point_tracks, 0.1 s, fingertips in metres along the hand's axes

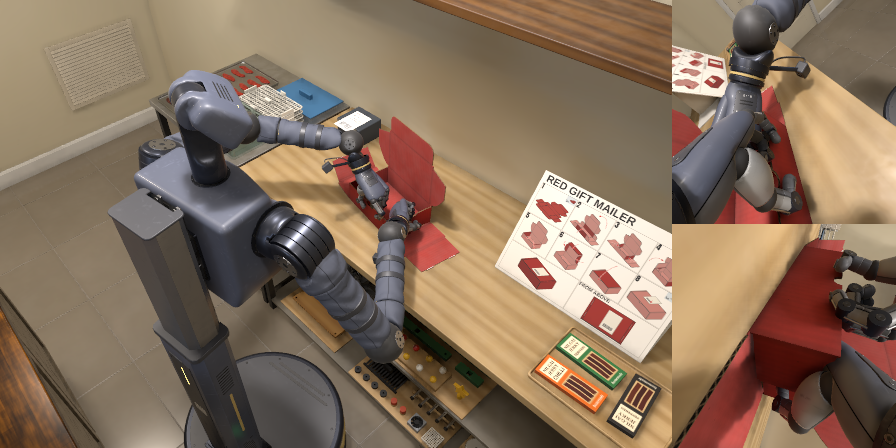R 244 -13 1631, 78 6 63, -46 -62 63, 0, tips 19 37 107, 19 50 108, 6 46 62, -10 43 56, -22 42 51. L 103 -31 1626, 5 71 70, -60 -54 59, 28, tips 16 -17 107, 16 -77 108, 6 -43 74, -10 -40 66, -22 -39 60. Base. Camera 1975, -5 -71 -70
0: (387.5, 216.1, 1.555)
1: (417.8, 220.8, 1.624)
2: (414.1, 216.7, 1.637)
3 thumb: (0.019, 0.037, 0.107)
4 index: (0.019, 0.050, 0.108)
5 middle: (0.006, 0.046, 0.062)
6 ring: (-0.010, 0.043, 0.056)
7 little: (-0.022, 0.042, 0.051)
10: (369.1, 182.1, 1.542)
11: (364.3, 208.4, 1.641)
12: (374.5, 216.9, 1.612)
13 thumb: (0.016, -0.017, 0.107)
14 index: (0.016, -0.077, 0.108)
15 middle: (0.006, -0.043, 0.074)
16 ring: (-0.010, -0.040, 0.066)
17 little: (-0.022, -0.039, 0.060)
base: (0.000, 0.000, 0.000)

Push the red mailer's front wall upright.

0: (385.8, 217.4, 1.560)
1: (416.5, 221.4, 1.628)
2: (412.8, 217.3, 1.641)
3 thumb: (0.021, 0.060, 0.089)
4 index: (0.024, 0.031, 0.092)
5 middle: (0.006, 0.046, 0.063)
7 little: (-0.021, 0.042, 0.051)
10: (369.3, 181.8, 1.543)
11: (364.3, 208.0, 1.642)
12: (374.9, 216.7, 1.613)
13 thumb: (0.016, -0.016, 0.106)
14 index: (0.014, -0.079, 0.108)
16 ring: (-0.010, -0.040, 0.065)
17 little: (-0.021, -0.039, 0.059)
base: (0.001, 0.000, -0.005)
